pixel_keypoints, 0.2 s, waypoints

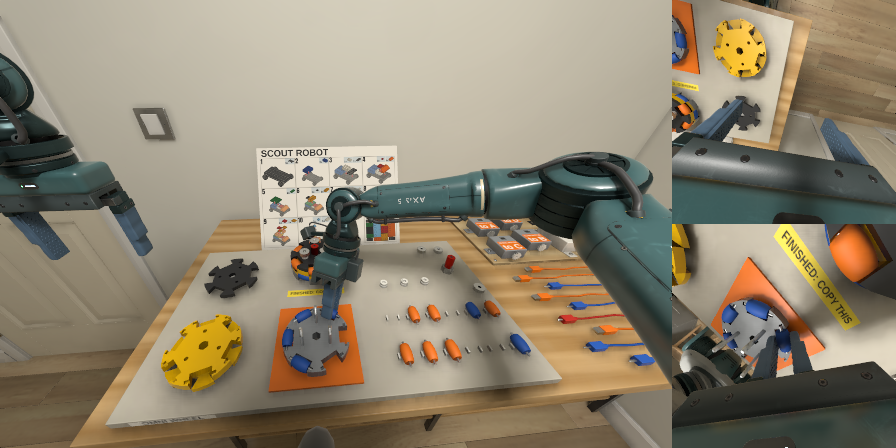R -11 167 444, -15 96 22, 41 -15 90, 19. L -347 35 329, 0 85 53, -100 4 -6, 110. Base. Head -4 32. Camera 426, 0 -85 -53

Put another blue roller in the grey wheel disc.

R503541506490631515496620498 L208415500 B500500500 E501501
